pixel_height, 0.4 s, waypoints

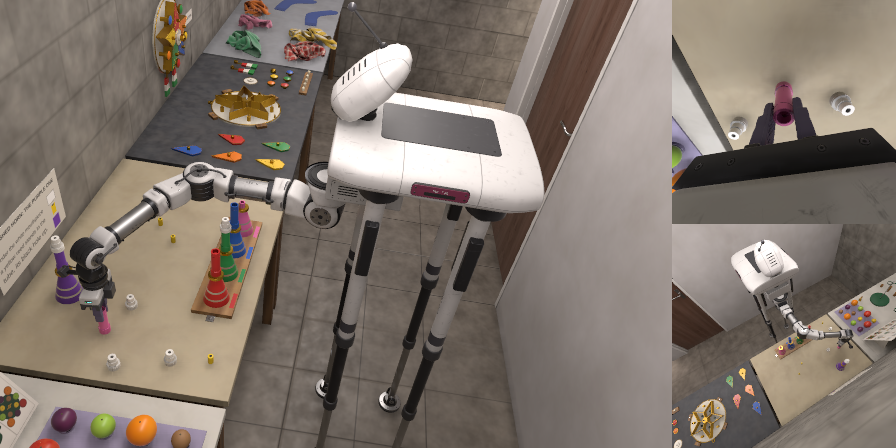R -495 1222 1004, 0 100 0, -2 0 100, 25. Base. Camera 1301, 8 63 77, 99 -12 0

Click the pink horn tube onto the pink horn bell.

R114290123500501500490 B500500500
